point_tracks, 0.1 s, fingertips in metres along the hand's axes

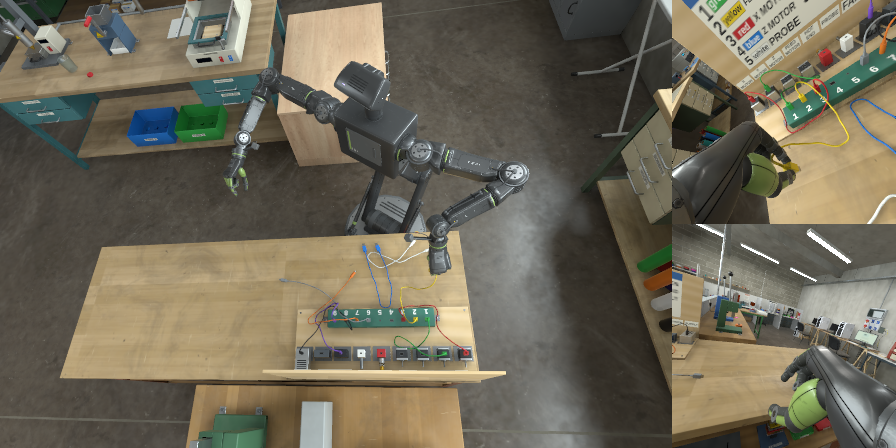R -414 -145 1563, 22 88 42, -60 46 -65, 22, tips 15 21 124, 15 72 126, 6 43 74, -10 40 66, -21 39 59. L 366 171 1378, 11 33 94, -11 -93 34, 0, tips 15 -36 124, 17 -57 126, 7 -45 62, -11 -43 56, -22 -42 51. Base. Camera 1492, -15 -43 -89
0: (230.1, 163.4, 1.512)
1: (243.3, 187.7, 1.576)
2: (235.8, 191.6, 1.549)
3 thumb: (0.015, 0.021, 0.124)
4 index: (0.015, 0.072, 0.126)
5 middle: (0.006, 0.043, 0.074)
6 ring: (-0.010, 0.040, 0.066)
7 little: (-0.021, 0.039, 0.059)
10: (435.3, 260.5, 1.265)
11: (430.1, 265.2, 1.381)
12: (431.1, 270.3, 1.375)
13 thumb: (0.015, -0.036, 0.124)
14 index: (0.017, -0.057, 0.126)
15 middle: (0.007, -0.045, 0.062)
16 ring: (-0.011, -0.043, 0.056)
17 little: (-0.022, -0.042, 0.051)
base: (0.000, 0.000, 0.000)

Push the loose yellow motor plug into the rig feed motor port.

0: (230.1, 163.6, 1.512)
1: (243.4, 187.8, 1.576)
2: (235.9, 191.7, 1.549)
3 thumb: (0.015, 0.020, 0.124)
4 index: (0.015, 0.073, 0.125)
10: (435.4, 260.6, 1.266)
11: (430.1, 265.3, 1.382)
12: (431.2, 270.4, 1.375)
13 thumb: (0.019, -0.059, 0.115)
14 index: (0.020, -0.034, 0.116)
